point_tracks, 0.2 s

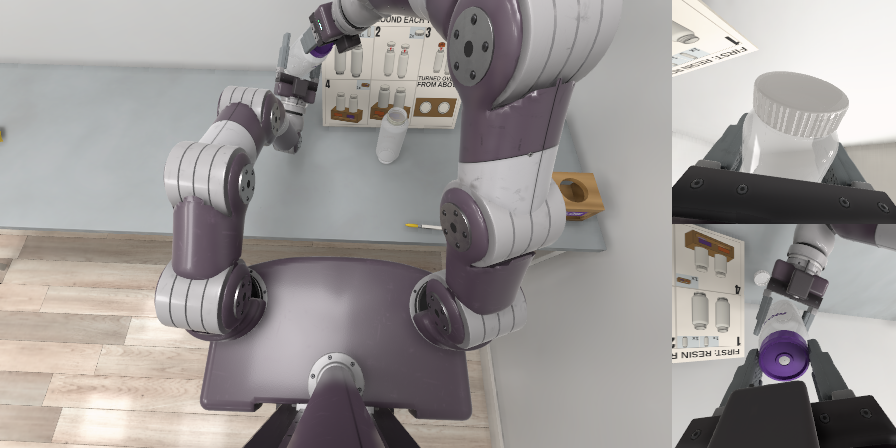R -32 -375 604, -43 -20 88, -84 46 -30, 55. L -79 -427 707, 22 -93 -29, -89 -6 -45, 70. Base. Head 2 68. Camera 769, 0 -37 -93
0: (346.7, 13.9, 0.498)
1: (334.8, 34.3, 0.615)
2: (303.5, 44.1, 0.592)
10: (293.1, 97.5, 0.742)
11: (283.6, 37.9, 0.686)
12: (319.2, 50.7, 0.727)
base: (0.000, 0.000, 0.000)
head: (0.035, 1.185)

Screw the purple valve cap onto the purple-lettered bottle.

0: (346.2, 14.3, 0.498)
1: (333.5, 37.8, 0.616)
2: (304.6, 39.7, 0.592)
10: (293.9, 98.2, 0.744)
11: (284.7, 39.6, 0.688)
12: (316.8, 49.6, 0.724)
